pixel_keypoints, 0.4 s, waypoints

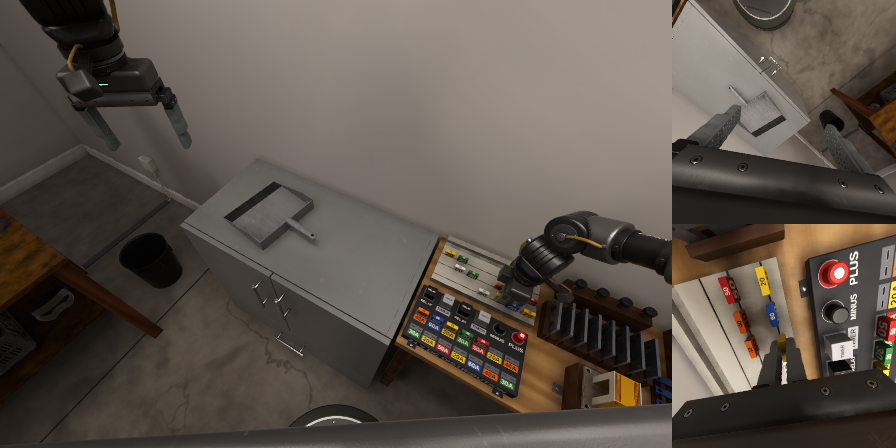R 451 197 789, 0 62 79, -51 68 -53, 8. L -314 -140 488, 0 62 79, -100 4 -3, 110. Base. Camera 806, 0 -62 -79

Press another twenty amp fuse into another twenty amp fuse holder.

R695615389669640401668650405 L268262498273376499351372499 B500500500
